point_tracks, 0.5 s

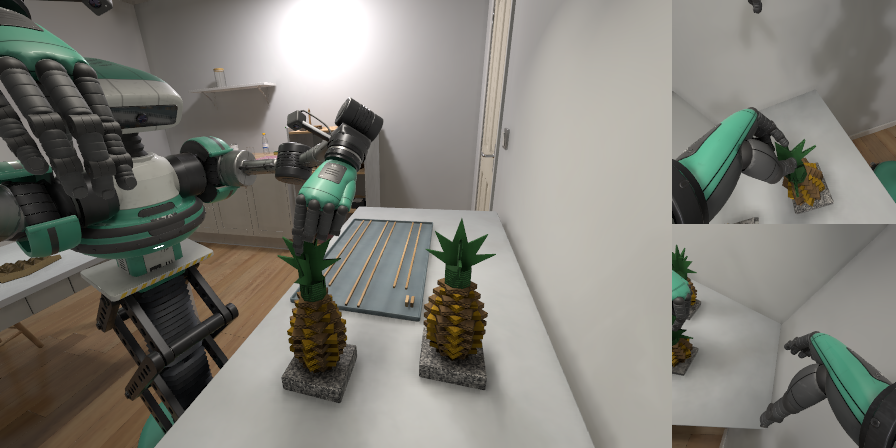R -221 -45 276, 7 93 35, 83 14 -54, 96, tips 15 -12 123, 21 106 124, 4 106 125, -13 107 122, -28 104 102. L -51 30 492, -26 90 36, 24 -30 92, 10, tips 16 -29 125, 15 -64 126, 7 -44 71, -10 -41 61, -22 -40 55. Base. Camera 468, -7 -93 -35
0: (30.9, 14.5, 0.234)
1: (63.7, 169.2, 0.308)
2: (115.4, 175.8, 0.244)
3: (0.015, -0.012, 0.123)
4: (0.021, 0.106, 0.124)
5: (0.004, 0.106, 0.125)
6: (-0.013, 0.107, 0.122)
7: (-0.028, 0.104, 0.102)
10: (321.0, 169.4, 0.449)
11: (305.8, 238.8, 0.506)
12: (299.4, 245.4, 0.478)
13: (0.016, -0.029, 0.125)
14: (0.015, -0.064, 0.126)
15: (0.007, -0.044, 0.071)
16: (-0.010, -0.041, 0.061)
17: (-0.022, -0.040, 0.055)
base: (0.000, 0.000, 0.000)

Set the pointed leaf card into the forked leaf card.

0: (31.1, 14.5, 0.234)
1: (63.8, 169.1, 0.308)
2: (115.5, 175.7, 0.245)
10: (317.1, 160.6, 0.446)
11: (305.6, 232.3, 0.502)
12: (299.0, 238.9, 0.474)
14: (0.016, -0.064, 0.126)
15: (0.006, -0.044, 0.073)
16: (-0.010, -0.039, 0.065)
17: (-0.021, -0.039, 0.058)
